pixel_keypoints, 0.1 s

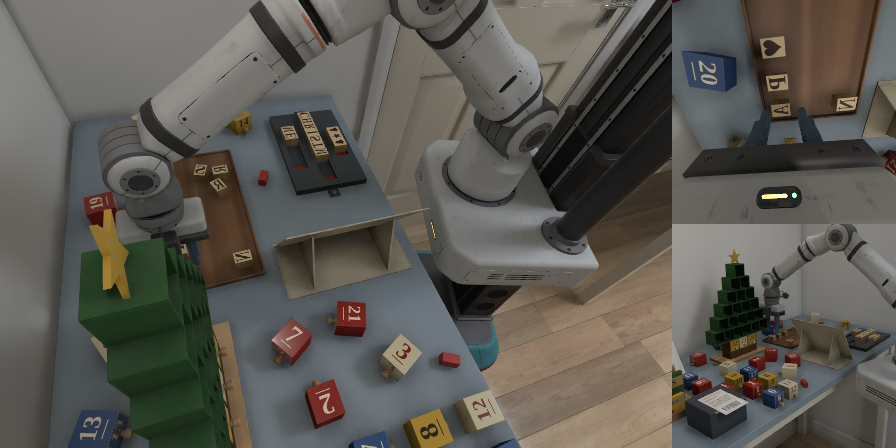R -253 59 606, -11 60 80, 94 -21 28, 39. Base. Camera 601, 11 -60 -79

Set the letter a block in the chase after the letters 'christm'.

R321491499322566498359552498
